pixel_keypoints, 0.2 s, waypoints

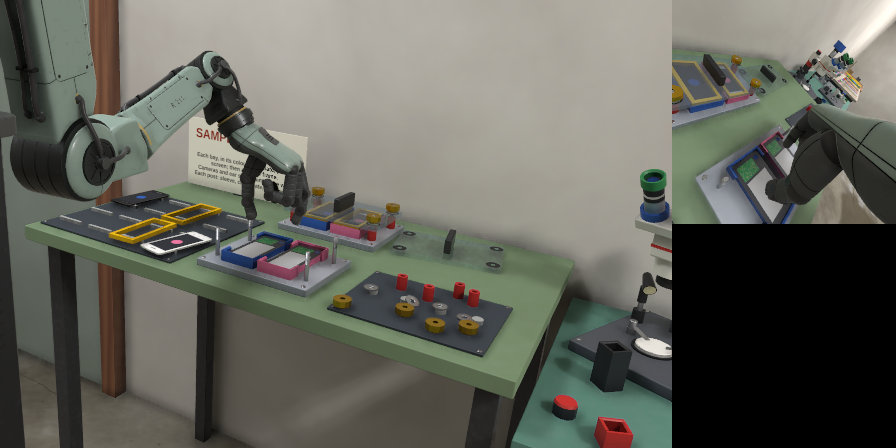R -111 -19 1139, -8 95 31, 99 11 -7, 40, tips 19 15 148, 19 96 150, 8 53 89, -14 48 79. Camera 431, 8 -95 -31

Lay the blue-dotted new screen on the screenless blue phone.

R432379513411473509447476517t500500500i500500500m500500500r500500500
